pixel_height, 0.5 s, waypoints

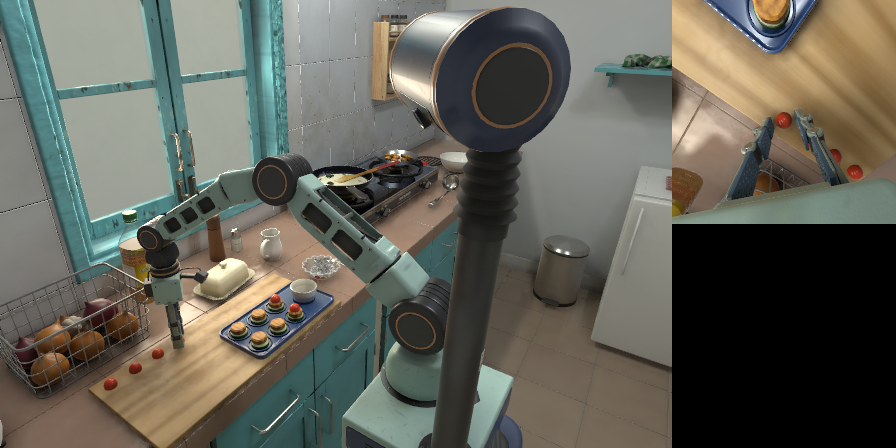R -396 713 882, 0 100 0, 31 0 -95, 39. Base. Camera 750, 0 42 91, 100 0 0

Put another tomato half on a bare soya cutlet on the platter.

R177333035500500500487 B500500500
